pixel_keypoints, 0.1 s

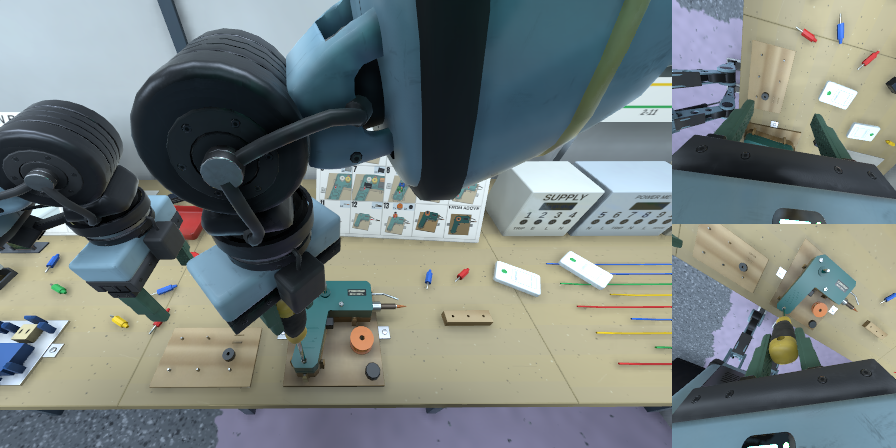R -51 94 277, 0 70 72, 70 -51 50, 31. L -235 87 364, 0 71 71, -1 -71 71, 80. Base. Head 0 45. Camera 497, 0 -71 -71

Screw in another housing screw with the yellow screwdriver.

R433518510447636532461617478 L289500500 B500500500 E500499
